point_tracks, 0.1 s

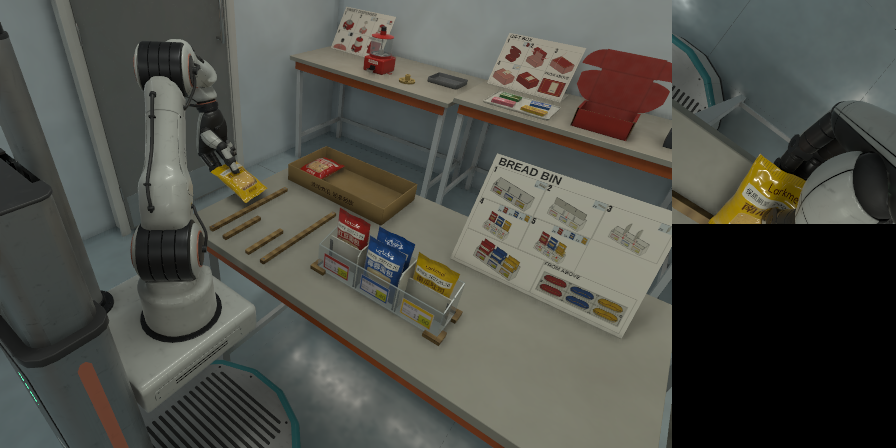R -325 -160 1294, 61 79 -3, -52 42 74, 16, tips 21 45 178, 34 81 178, 9 82 179, -14 58 91, -30 56 82. Base. Camera 723, 7 -81 -59
0: (206.4, 140.6, 1.297)
1: (231.7, 168.1, 1.281)
2: (227.9, 174.1, 1.307)
3: (0.021, 0.045, 0.178)
4: (0.034, 0.081, 0.178)
5: (0.009, 0.082, 0.179)
6: (-0.014, 0.058, 0.091)
7: (-0.030, 0.056, 0.082)
base: (0.000, 0.000, 0.000)

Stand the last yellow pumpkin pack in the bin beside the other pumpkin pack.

0: (213.1, 130.6, 1.256)
1: (235.7, 163.3, 1.251)
2: (233.2, 166.2, 1.267)
3: (0.021, 0.051, 0.176)
4: (0.033, 0.079, 0.178)
5: (0.009, 0.079, 0.178)
